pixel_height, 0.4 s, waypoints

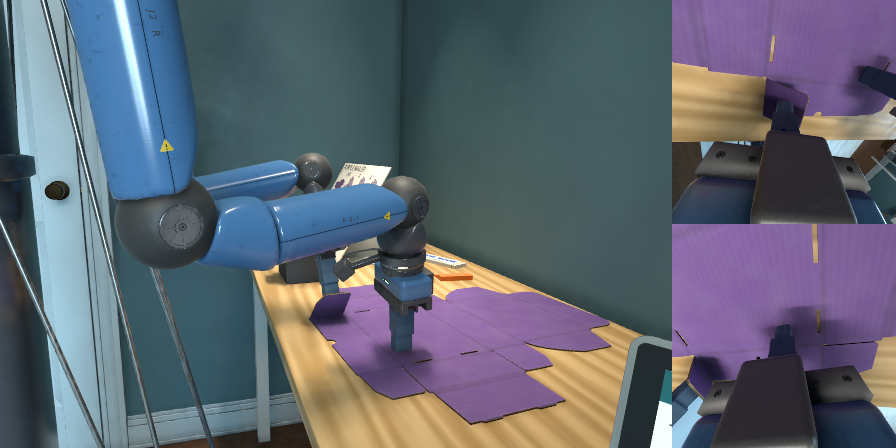R 102 294 669, 4 99 14, 34 12 -93, 0. L -10 257 801, 16 96 -22, 33 -27 -91, 0. Base. Camera 309, 0 16 99, 100 0 0

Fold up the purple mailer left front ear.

R400345008500499500501 L335311022519500507500 B500501500
